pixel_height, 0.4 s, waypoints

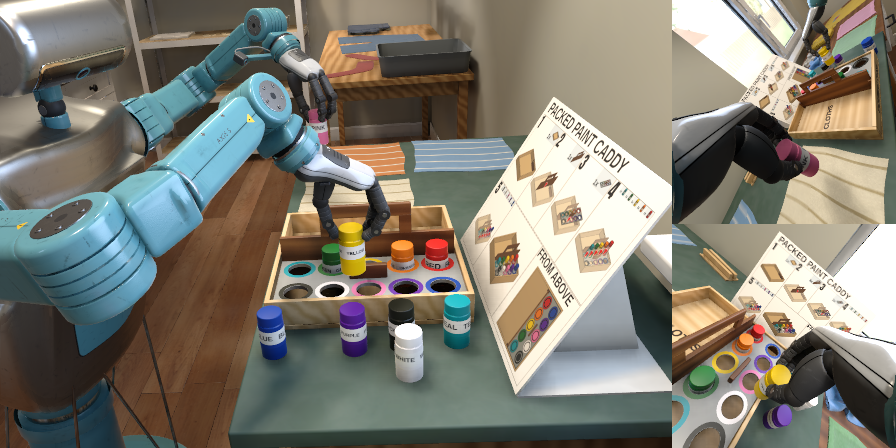R -5 360 748, 1 99 13, 100 -1 2, 29, tips 16 23 124, 21 67 125, 4 67 125. L -62 306 1177, 18 98 -11, -67 20 71, 30, tips 16 -23 124, 21 -67 125, 4 -68 125. Base. Camera 518, -3 42 90, 100 7 0

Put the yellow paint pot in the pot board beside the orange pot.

R361207156500506499485t501516496i499491497m501494498 L316114212500500500485t500484496i499512497m500503499
